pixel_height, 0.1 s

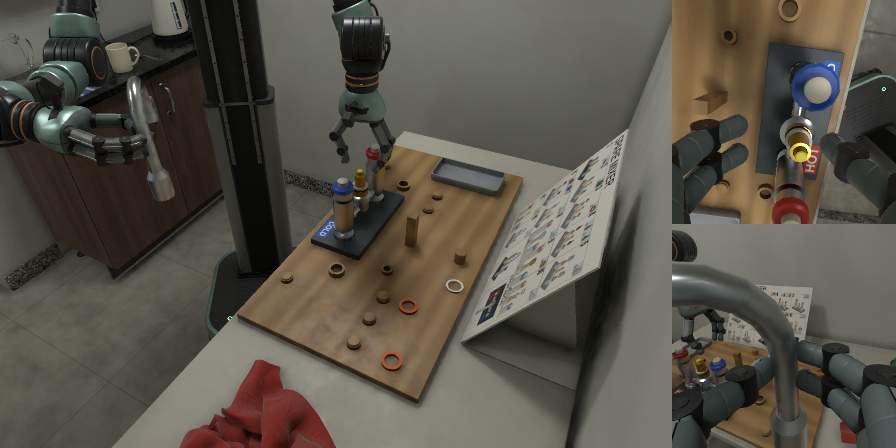R -303 350 631, 98 17 -9, -9 0 -100, 13, tips 0 -15 143, 12 15 146, -12 15 145. L 36 508 815, 0 100 -5, -91 2 42, 52, tips 0 35 146, 12 -34 146, -12 -34 146. Base. Camera 717, -2 64 77, 100 3 0

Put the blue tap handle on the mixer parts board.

R141139368500500500487t500532481i500471485m500472486 L361159210500500500501t500500500i500499501m500499501 B498502466
